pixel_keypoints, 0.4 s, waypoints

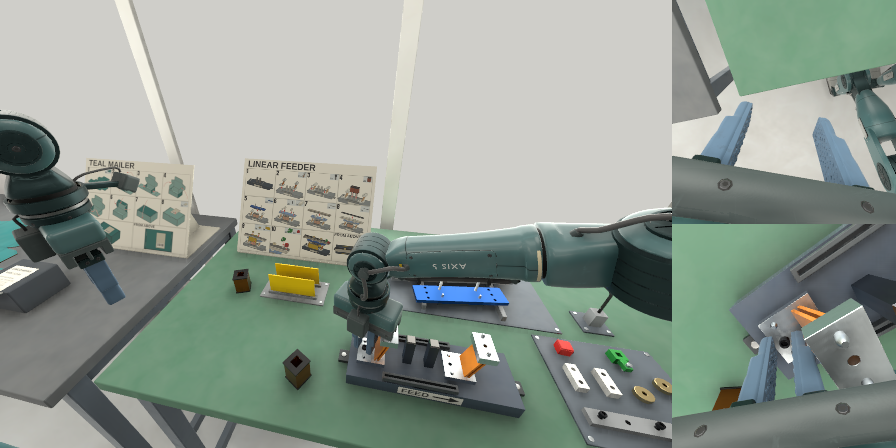R 55 230 496, 1 86 51, 85 26 -46, 15. L -346 90 386, 0 85 52, 80 31 -51, 58. Base. Head 11 31. Camera 512, 0 -86 -52

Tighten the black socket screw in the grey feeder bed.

R531610500519680475535673526 L226484501 B500500500
